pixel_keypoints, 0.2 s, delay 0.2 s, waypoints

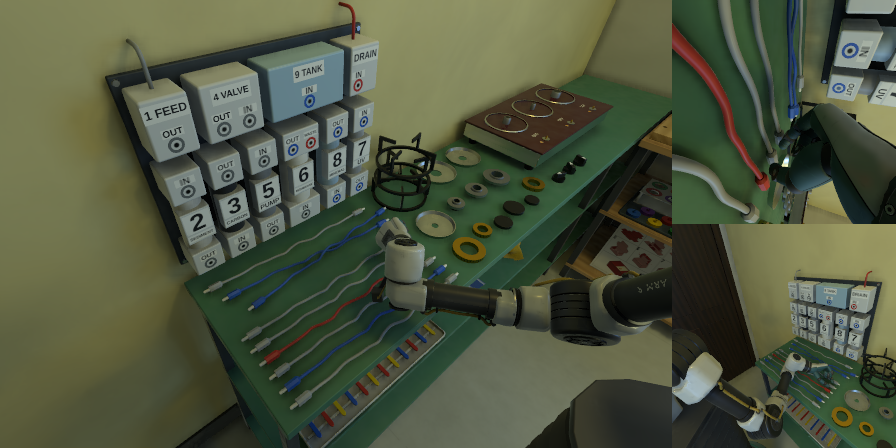R 172 52 927, 59 13 80, -64 -52 56, 11, tips 15 28 124, 15 65 125, 6 44 74, -10 40 66, -21 39 60. Base. Camera 1481, 1 -74 -67

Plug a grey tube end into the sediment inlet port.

R543528509573539506561527510t500499499i500500499m500499500r500500500l500500500 B500500500
